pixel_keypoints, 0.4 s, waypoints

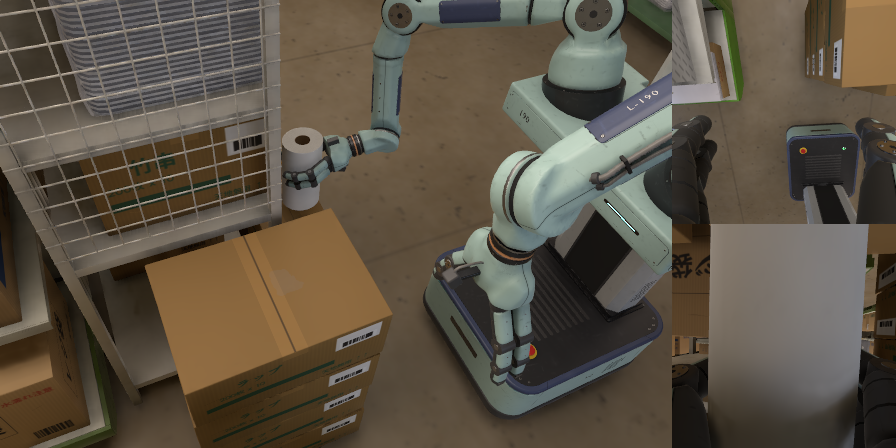R -131 -156 1549, -95 32 -2, 26 75 -60, 66, tips 0 -48 176, 15 42 178, -15 39 177. L 206 140 844, -7 63 78, -41 -73 55, 152, tips 0 92 177, 15 -91 178, -15 -91 178. Camera 1633, 7 -63 -78

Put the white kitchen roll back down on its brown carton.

R490403511448409509452436515t500506500i500492499m500498500 L658571500
